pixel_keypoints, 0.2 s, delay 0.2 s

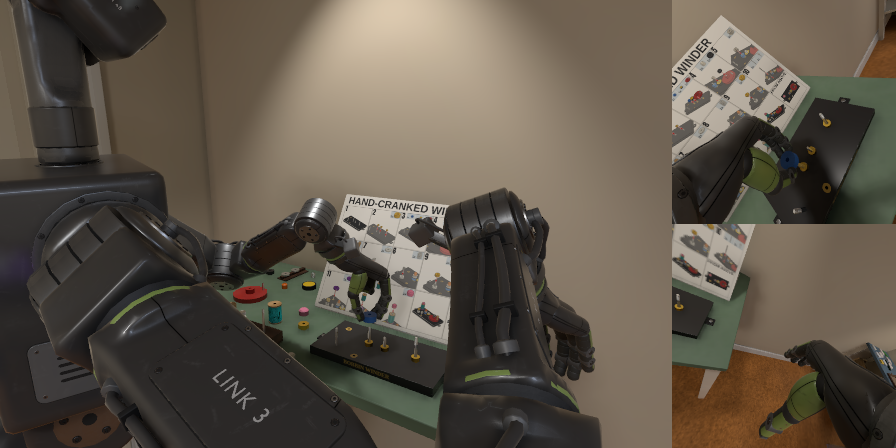R 217 179 498, 0 97 24, 84 -13 52, 96, tips 15 -12 123, 21 106 124, 4 106 125, -13 107 122, -28 104 102. L 66 175 841, 1 97 24, -90 11 -43, 20, tips 15 -28 124, 24 -64 126, 6 -63 125, -10 -43 56, -22 -41 51. Base. Camera 1264, -1 -97 -24

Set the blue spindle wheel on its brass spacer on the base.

R695583500651751500712704500t500500500i500500500r500500500l500500500 L533547502526635506538632498t501486497i499508498m500506498r500500500l500500500 B500500500
